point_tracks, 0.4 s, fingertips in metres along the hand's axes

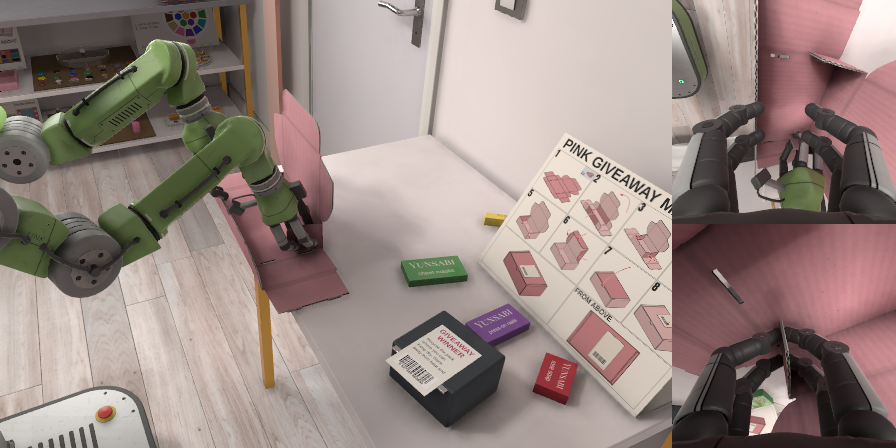R -63 32 1114, 37 67 64, -3 -68 73, 0, tips 18 -8 143, 18 5 144, -18 6 146, -18 -6 146. L -200 -81 1145, 37 80 48, 81 -53 25, 45, tips 18 31 147, 18 -30 147, -18 -31 147, -18 30 146. Base. Camera 1434, 2 -82 -58
0: (275.0, 195.9, 1.037)
1: (302.2, 243.4, 1.107)
2: (302.4, 236.1, 1.121)
3 thumb: (0.018, -0.008, 0.143)
4 index: (0.018, 0.005, 0.144)
5 middle: (-0.018, 0.006, 0.146)
6 ring: (-0.018, -0.006, 0.146)
10: (204.4, 128.7, 1.088)
11: (247.3, 173.7, 1.153)
12: (219.1, 190.3, 1.137)
13 thumb: (0.018, 0.031, 0.147)
14 index: (0.018, -0.030, 0.147)
15 middle: (-0.018, -0.031, 0.147)
16 ring: (-0.018, 0.030, 0.146)
base: (0.000, 0.000, 0.000)

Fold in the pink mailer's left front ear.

0: (275.2, 206.2, 1.049)
1: (301.4, 253.0, 1.119)
2: (301.5, 245.7, 1.134)
3 thumb: (0.018, 0.010, 0.135)
4 index: (0.018, -0.022, 0.128)
5 middle: (-0.018, -0.025, 0.126)
6 ring: (-0.018, 0.024, 0.127)
10: (185.4, 121.2, 1.125)
11: (220.9, 170.7, 1.191)
12: (188.4, 183.0, 1.169)
13 thumb: (0.018, 0.033, 0.147)
14 index: (0.018, -0.033, 0.147)
15 middle: (-0.018, -0.033, 0.147)
16 ring: (-0.018, 0.033, 0.146)
